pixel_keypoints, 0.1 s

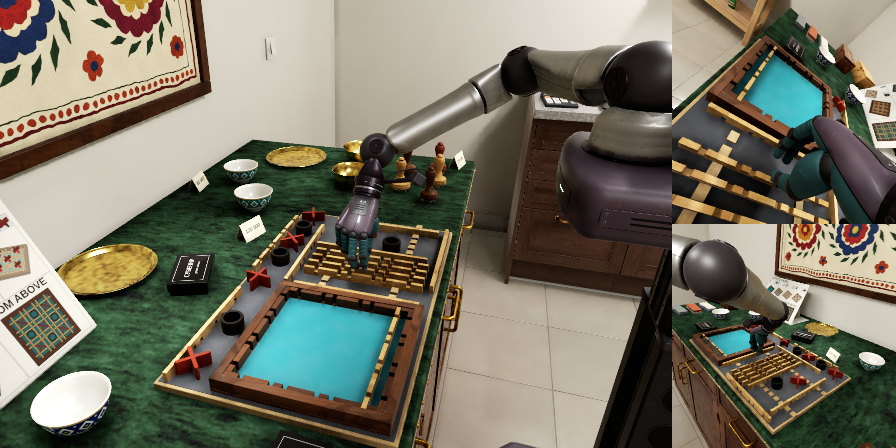R 58 79 1084, 1 89 46, -41 43 -81, 14, tips 15 32 124, 24 61 125, 6 62 126, -10 40 66, -21 39 60. Base. Camera 643, -1 -89 -46

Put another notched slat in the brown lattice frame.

R526482517527550518522563513t500500501i500500500m500500500r500500499l500500500 B500500500
